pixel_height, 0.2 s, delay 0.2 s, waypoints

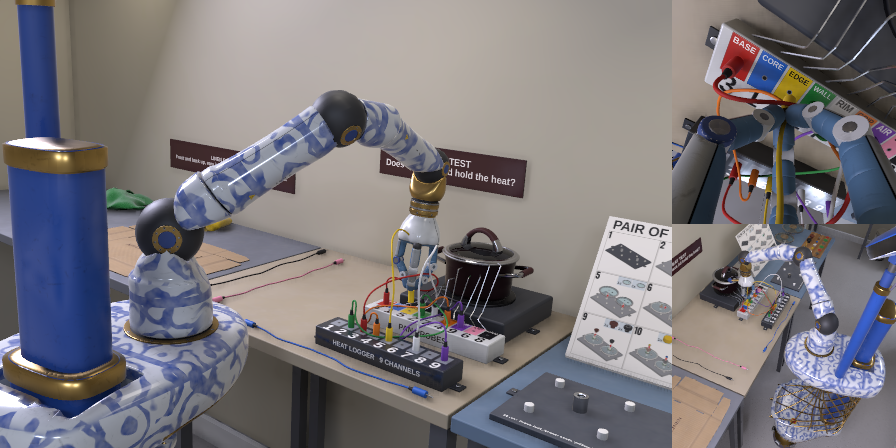R 178 488 1455, -10 99 -4, 77 6 -64, 2, tips 0 -8 147, 9 5 146, -8 4 147. Base. Camera 590, 1 24 97, 100 -4 0

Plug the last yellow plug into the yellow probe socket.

R409286093500499500499t500503498i491494495m504500499 B500500500
